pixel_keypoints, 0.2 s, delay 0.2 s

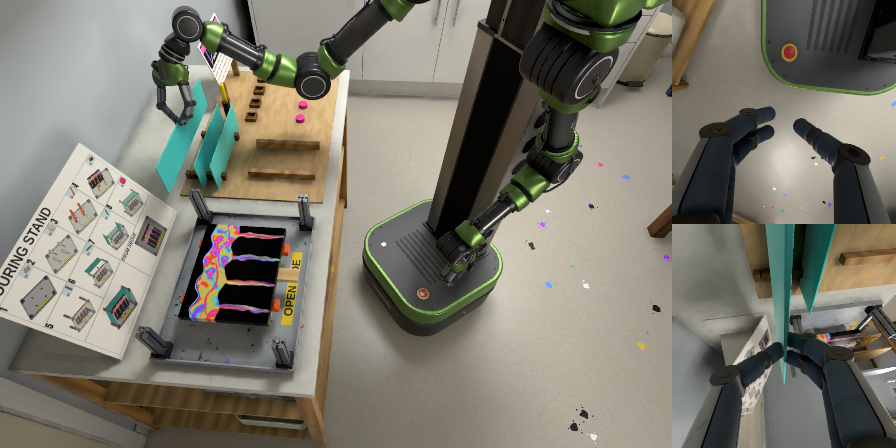R -415 -277 1111, 9 94 33, 99 -6 -11, 0, tips 0 -7 144, 12 6 146, -12 6 146. L 381 173 1356, -1 60 80, 86 -41 32, 20, tips 0 19 145, 12 -18 146, -12 -18 146. Base. Camera 1748, -2 -58 -82

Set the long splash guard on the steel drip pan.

R323300416330376419338375418t500529480i500477486m500476486 L625549500621573501610583499t500500501i500500501m500500501
